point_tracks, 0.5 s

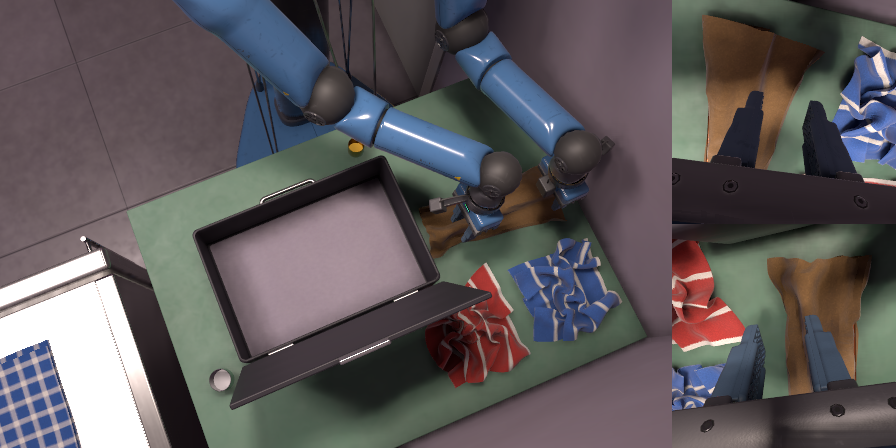R 256 5 1256, -8 39 92, -39 -86 34, 36. L 441 -60 1271, 15 27 95, 39 87 -31, 36. Base. Camera 1339, 0 -22 -97
0: (480.2, 199.7, 1.146)
1: (469.5, 237.5, 1.246)
2: (456.7, 213.4, 1.265)
10: (564.5, 173.0, 1.157)
11: (559.5, 205.4, 1.262)
12: (545.9, 181.9, 1.280)
base: (0.000, 0.000, 0.000)

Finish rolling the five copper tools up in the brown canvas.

0: (475.8, 205.1, 1.183)
1: (465.7, 241.4, 1.283)
2: (453.4, 218.0, 1.302)
10: (557.6, 179.3, 1.194)
11: (553.3, 210.3, 1.300)
12: (540.2, 187.4, 1.317)
